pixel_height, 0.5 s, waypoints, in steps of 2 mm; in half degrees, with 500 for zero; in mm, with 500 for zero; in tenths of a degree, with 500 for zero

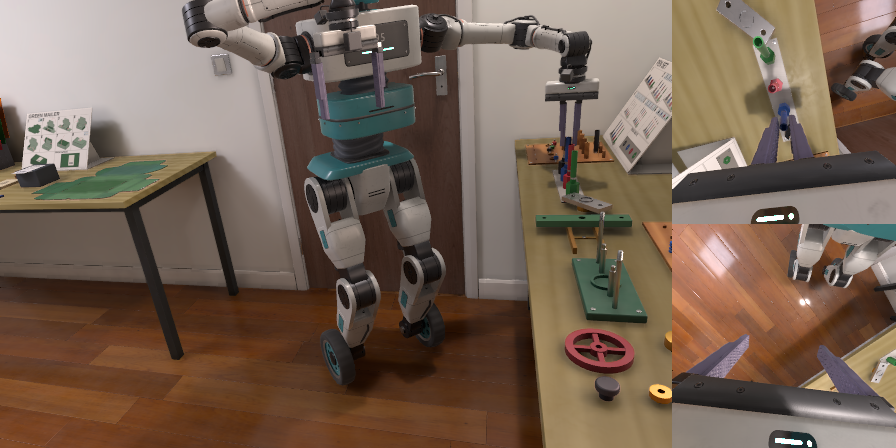R 14 188 1109, 0 100 0, 91 0 42, 128. L 610 402 1360, 0 100 0, -91 0 41, 19. Base. Camera 1264, -5 39 92, 99 13 0

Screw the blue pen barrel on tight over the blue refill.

R352107538 L568140431500527500491 B500500500
